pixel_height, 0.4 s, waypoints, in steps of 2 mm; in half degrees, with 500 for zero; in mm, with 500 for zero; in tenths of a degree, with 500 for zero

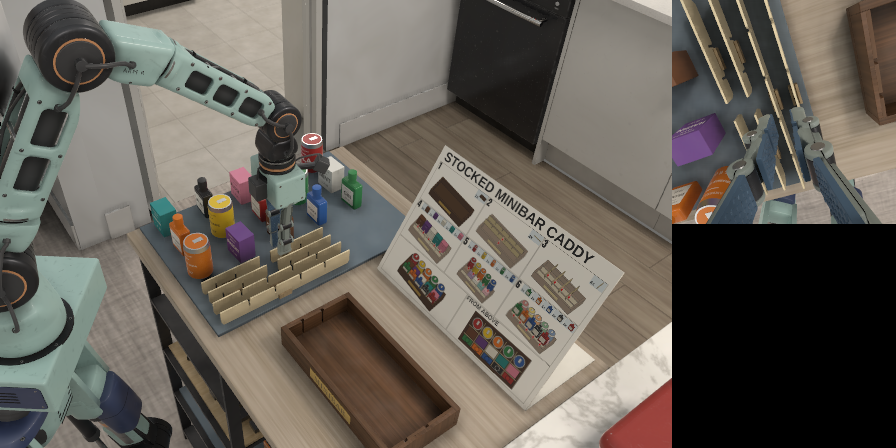R -88 885 929, -1 100 0, 54 0 -84, 16. Base. Camera 1909, 1 67 74, 100 -2 0

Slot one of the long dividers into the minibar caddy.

R287272473500495499500 B500500500
